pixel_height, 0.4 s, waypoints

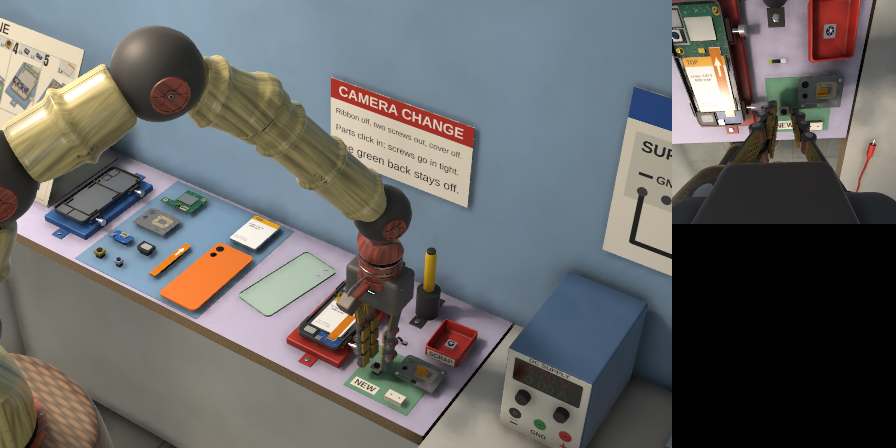R 65 1238 1230, 0 100 0, 83 0 -56, 21. Camera 1280, 0 62 78, 100 0 0

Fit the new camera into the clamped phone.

R377359031
